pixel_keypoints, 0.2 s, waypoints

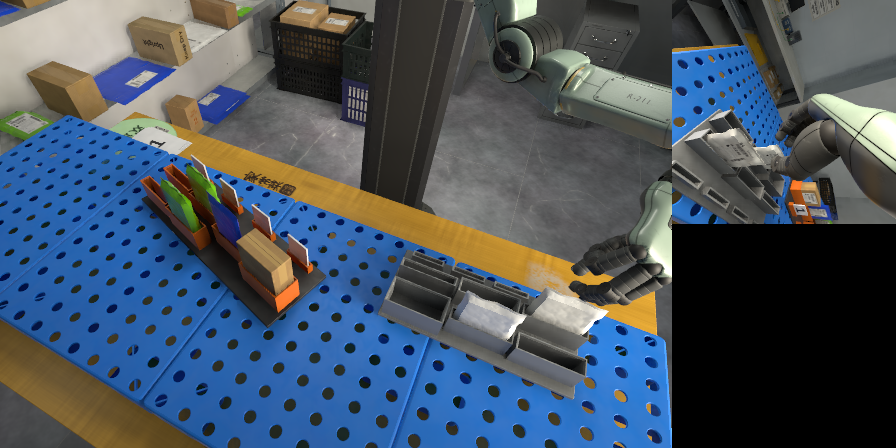R 385 84 594, -54 48 69, -36 61 -71, 27, tips 20 33 149, 31 79 150, 8 79 150, -13 49 80. Camera 774, 1 -65 -76

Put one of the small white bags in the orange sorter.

R835544525748576524751611519t500500500i500500500m500501500r500500501
